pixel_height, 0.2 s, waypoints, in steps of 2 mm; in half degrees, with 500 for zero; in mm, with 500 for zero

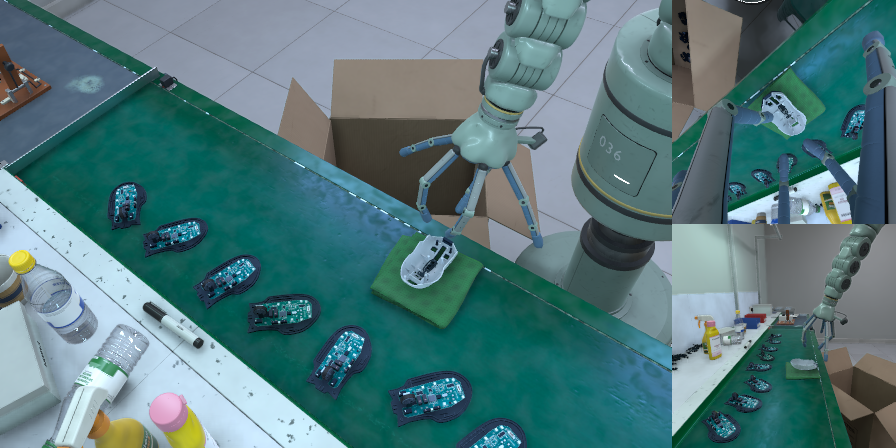R 124 764 617, -30 94 -15, -62 -31 -72, 61, tips 0 -36 191, 138 -45 165, 22 30 192, -22 30 191, -138 -45 165. Camera 1657, -7 78 62, 100 8 0

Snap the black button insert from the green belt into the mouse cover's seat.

done
